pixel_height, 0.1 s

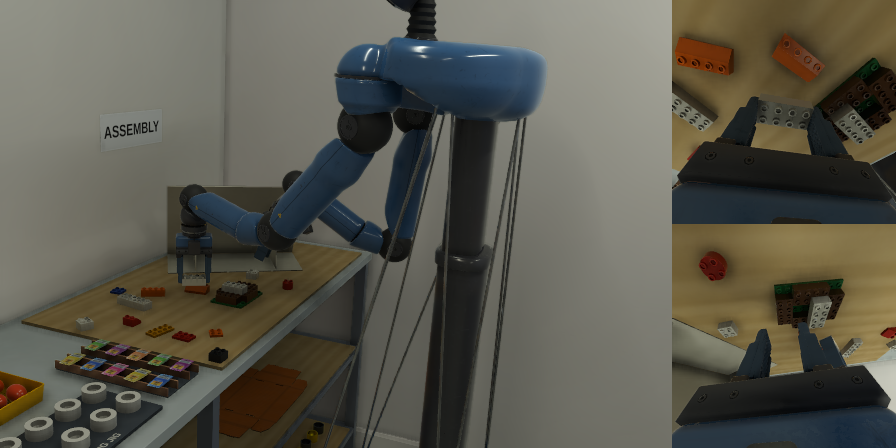R -174 558 1807, -38 92 3, -21 -5 -98, 37. L -354 618 1743, 1 100 0, 98 -1 20, 62. Base. Camera 690, 1 25 97, 100 -6 0

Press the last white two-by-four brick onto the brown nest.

R274252130502501508500 L209270090499523499490 B500500500
